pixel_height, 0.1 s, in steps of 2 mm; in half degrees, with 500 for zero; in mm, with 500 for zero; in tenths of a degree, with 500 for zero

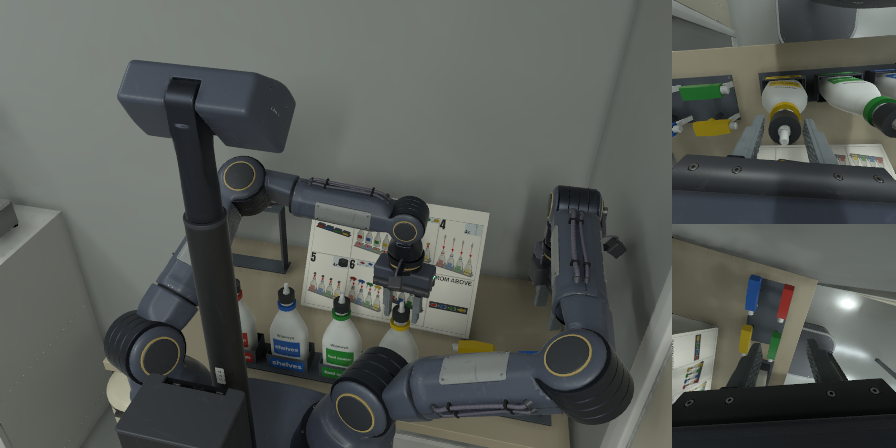R 377 752 808, 0 100 0, 10 0 -100, 52. L 126 835 896, 0 100 0, -92 0 39, 46. Base. Camera 1891, 0 57 82, 100 1 0

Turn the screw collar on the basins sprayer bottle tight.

R547311569 L400311528501447500500 B500500500
